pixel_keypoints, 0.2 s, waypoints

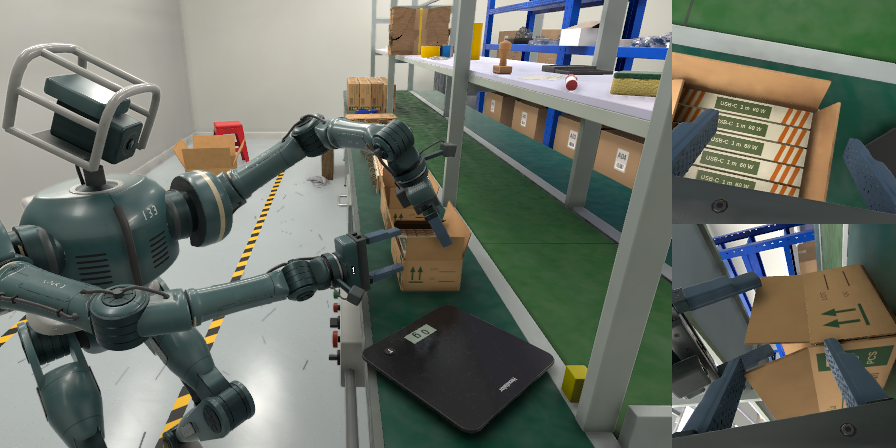R 120 54 919, 91 -25 34, 11 92 37, 69. L 212 1 932, 51 75 43, 0 50 -87, 110. Camera 1241, 0 -93 -37

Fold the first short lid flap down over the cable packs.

R506566502557514504560569501 L574431530605522532594475527
